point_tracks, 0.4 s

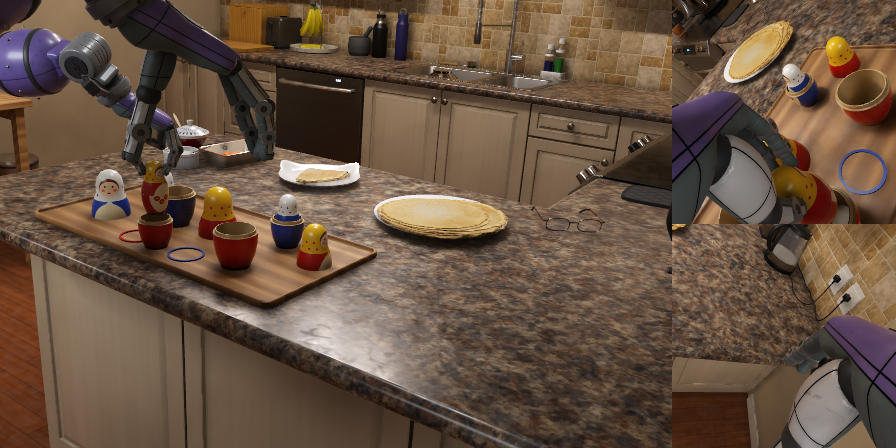R -131 -73 697, -4 94 33, 93 -8 35, 96, tips 15 -12 123, 21 106 124, 4 106 125, -13 107 122. L -331 -103 1349, -4 94 33, -94 8 -33, 25, tips 16 -26 124, 24 -66 125, 6 -67 125, -10 -43 55. Base. Camera 523, 4 -94 -33
0: (193.0, 13.2, 0.657)
1: (132.2, 148.4, 0.676)
2: (255.5, 142.9, 0.717)
3: (0.015, -0.012, 0.123)
4: (0.021, 0.106, 0.124)
5: (0.004, 0.106, 0.125)
6: (-0.013, 0.107, 0.122)
10: (150.3, 100.7, 1.309)
11: (140.4, 167.2, 1.341)
12: (165.7, 165.9, 1.356)
13: (0.016, -0.026, 0.124)
14: (0.024, -0.066, 0.125)
15: (0.006, -0.067, 0.125)
16: (-0.010, -0.043, 0.055)
base: (0.000, 0.000, 0.000)

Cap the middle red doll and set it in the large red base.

10: (151.1, 118.3, 1.320)
11: (145.5, 183.6, 1.354)
12: (162.3, 182.6, 1.364)
13: (0.016, -0.041, 0.120)
14: (0.023, -0.059, 0.124)
15: (0.006, -0.060, 0.123)
